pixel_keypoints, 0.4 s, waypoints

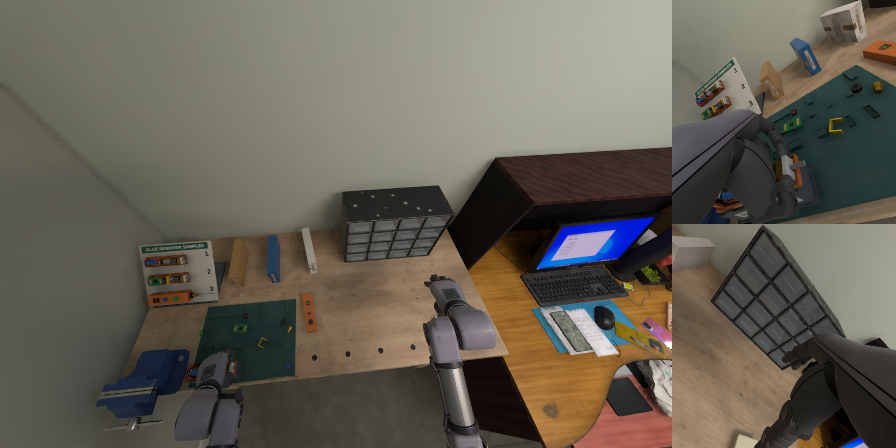R 309 240 696, 21 52 83, -7 -84 54, 96, tips 15 -12 123, 26 105 124, 5 106 125, -16 106 122, -40 102 103. L -341 464 724, -3 57 82, 32 78 -53, 12, tips 15 -27 108, 22 -63 110, 5 -45 62, -12 -43 56, -28 -40 51. Base. Camera 1804, 0 -62 -79

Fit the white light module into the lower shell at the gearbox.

R605598501t500500500i500500500r500500500 L380710500395718505394707496t502490497i499510495m500501501r500500500l500500500 B500500500
